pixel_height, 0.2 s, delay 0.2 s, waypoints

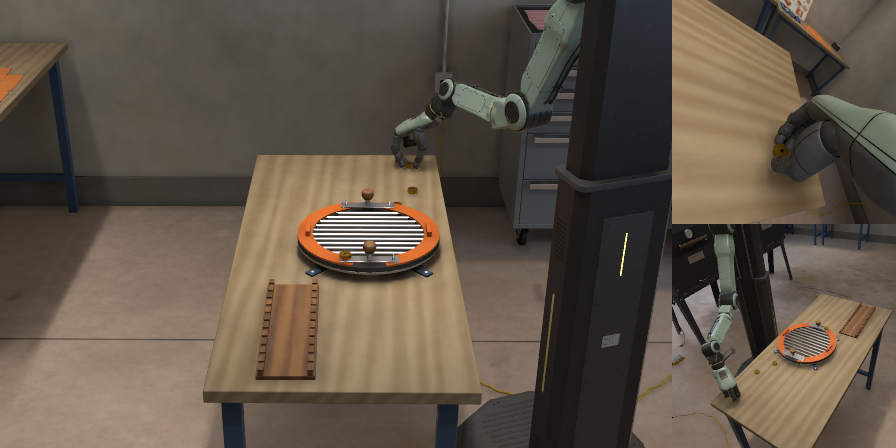R 213 1120 2617, 0 100 0, -89 0 46, 20, tips 20 35 148, 31 73 150, 8 74 150, -13 50 70. Base. Camera 1140, 0 45 89, 100 0 0

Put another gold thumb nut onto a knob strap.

R409143080500499500486t500510497i499494498m500496498r500501498 B500500499
